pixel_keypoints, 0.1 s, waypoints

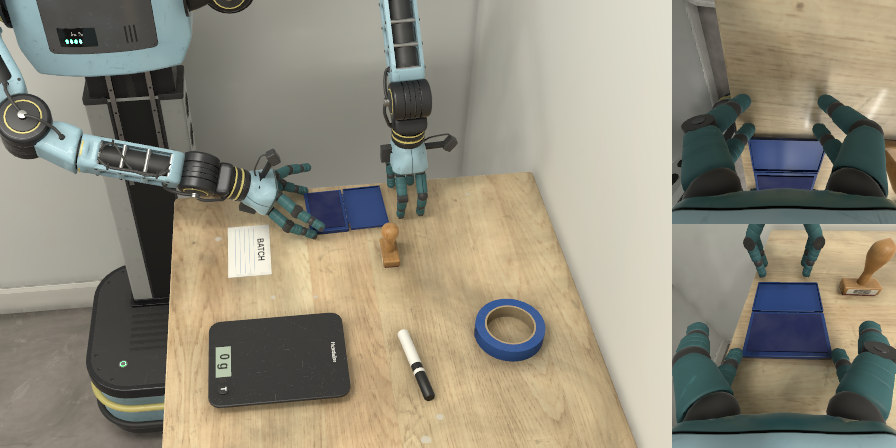R -47 -38 1705, 88 22 42, 17 68 -71, 112, tips 19 -82 123, 19 82 123, -19 64 129, -19 -57 130. L 131 -55 1729, 2 72 69, 16 68 -71, 69, tips 19 43 131, 19 -42 131, -19 -42 131, -19 42 131. Camera 1179, -2 -72 -69

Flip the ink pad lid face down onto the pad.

R415445500t500500501i500500500m500489503r500516502 L564385501568484499558435502t500500500i500500500m500500500r500500500
